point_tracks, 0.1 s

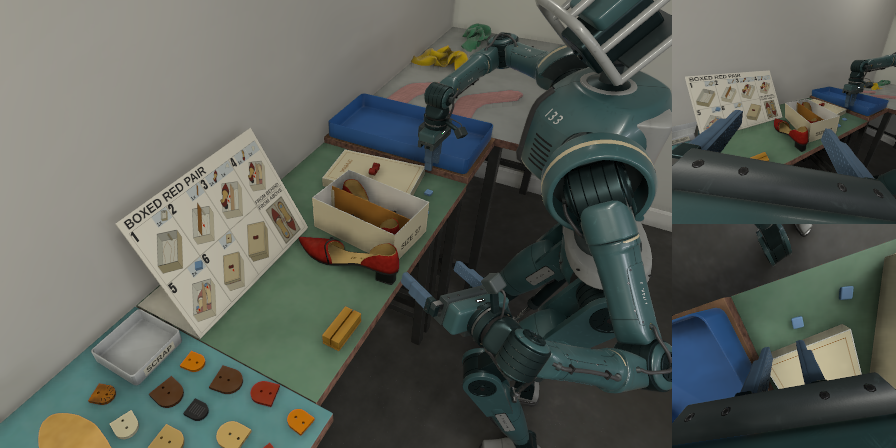R 277 -177 1497, 3 76 65, -58 54 -61, 34. L 175 89 914, -48 -50 72, 87 -12 49, 110. Base. Camera 924, -3 -77 -64
0: (435.0, 124.6, 1.419)
1: (435.4, 157.1, 1.513)
2: (426.7, 166.0, 1.480)
10: (480.8, 316.7, 0.827)
11: (461.9, 267.7, 0.945)
12: (404.7, 280.4, 0.882)
base: (0.000, 0.000, 0.000)

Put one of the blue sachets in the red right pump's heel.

0: (432.7, 137.4, 1.419)
1: (433.1, 169.2, 1.513)
2: (424.6, 178.4, 1.479)
10: (480.8, 316.7, 0.827)
11: (462.0, 267.7, 0.945)
12: (404.8, 280.4, 0.882)
